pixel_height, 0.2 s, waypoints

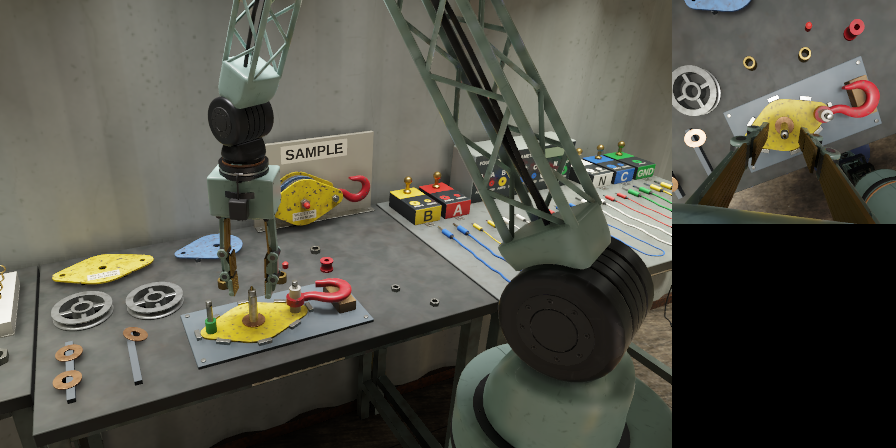R -164 591 934, -1 100 1, 100 1 -9, 60. Camera 694, 0 44 90, 100 -1 0

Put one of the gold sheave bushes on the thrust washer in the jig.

R244265127500500500500
